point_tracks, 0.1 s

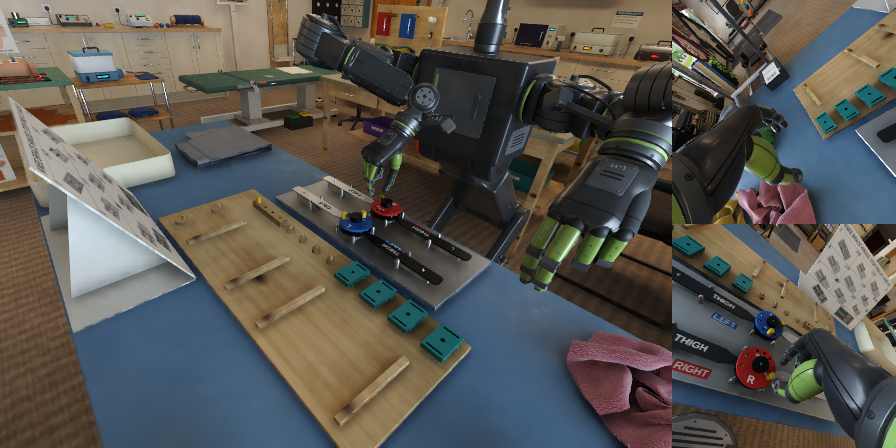R 103 -82 801, -7 84 54, -84 24 -49, 14, tips 15 26 124, 15 65 125, 7 44 67, -10 40 60, -22 40 54. L 269 49 421, -4 84 55, 75 -34 56, 71, tips 15 -4 125, 24 -89 125, 6 -90 126, -10 -40 66, -21 -39 60. Base. Camera 440, 4 -84 -55
0: (385.5, 139.7, 0.736)
1: (383.3, 187.3, 0.809)
2: (372.3, 189.9, 0.793)
3: (0.015, 0.026, 0.124)
4: (0.015, 0.065, 0.125)
5: (0.007, 0.044, 0.067)
6: (-0.010, 0.040, 0.060)
7: (-0.022, 0.040, 0.054)
10: (592.4, 174.6, 0.356)
11: (562.0, 248.1, 0.447)
12: (533.6, 277.2, 0.396)
13: (0.015, -0.004, 0.125)
14: (0.024, -0.089, 0.125)
15: (0.006, -0.090, 0.126)
16: (-0.010, -0.040, 0.066)
17: (-0.021, -0.039, 0.060)
base: (0.000, 0.000, 0.000)

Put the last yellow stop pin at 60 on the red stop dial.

0: (367.6, 136.5, 0.734)
1: (366.7, 184.4, 0.807)
2: (355.9, 187.4, 0.789)
3: (0.016, 0.027, 0.124)
4: (0.015, 0.066, 0.125)
5: (0.007, 0.045, 0.071)
6: (-0.010, 0.040, 0.063)
7: (-0.021, 0.040, 0.058)
10: (591.5, 174.1, 0.356)
11: (561.4, 247.7, 0.447)
12: (533.0, 276.8, 0.396)
14: (0.024, -0.090, 0.125)
15: (0.006, -0.089, 0.125)
17: (-0.021, -0.039, 0.059)
